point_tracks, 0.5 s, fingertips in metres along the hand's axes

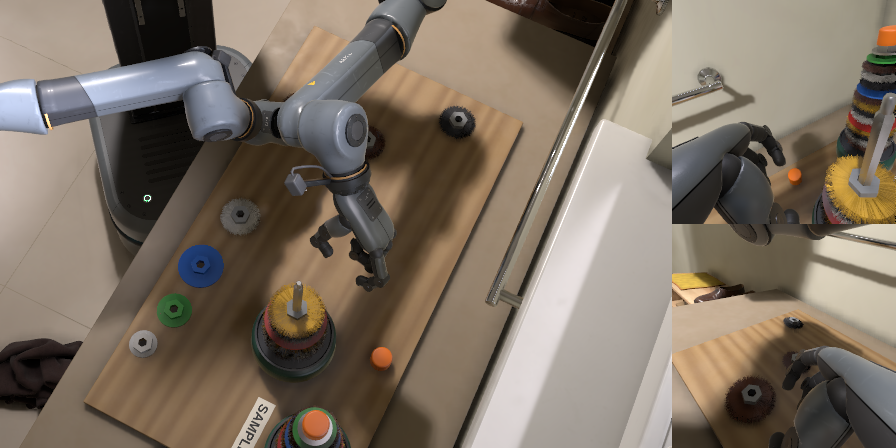R -94 -172 1560, -10 -2 99, 99 9 10, 29, tips 17 15 108, 27 78 109, 6 44 75, -13 40 66. L 12 63 1344, -33 62 71, -82 -56 11, 30, tips 17 -14 108, 27 -78 109, 6 -44 74, -13 -40 66. Base. Camera 1463, 7 -38 -92
0: (281.9, 113.0, 1.441)
1: (264.1, 118.3, 1.558)
2: (293.6, 121.3, 1.563)
3 thumb: (0.017, 0.015, 0.108)
4 index: (0.027, 0.078, 0.109)
5 middle: (0.006, 0.044, 0.075)
6 ring: (-0.013, 0.040, 0.066)
10: (373.7, 214.1, 1.259)
11: (329.1, 256.9, 1.347)
12: (357.6, 276.7, 1.341)
13 thumb: (0.017, -0.014, 0.108)
14 index: (0.027, -0.078, 0.109)
15 middle: (0.006, -0.044, 0.074)
16 ring: (-0.013, -0.040, 0.066)
base: (0.000, 0.000, 0.000)

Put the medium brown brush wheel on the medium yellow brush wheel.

0: (307.9, 98.0, 1.508)
1: (286.7, 105.5, 1.623)
2: (315.1, 106.4, 1.630)
5 middle: (0.006, 0.044, 0.074)
10: (423.1, 164.2, 1.293)
11: (381.7, 217.1, 1.377)
12: (413.3, 229.3, 1.376)
13 thumb: (0.017, -0.015, 0.108)
14 index: (0.027, -0.078, 0.110)
15 middle: (0.006, -0.044, 0.075)
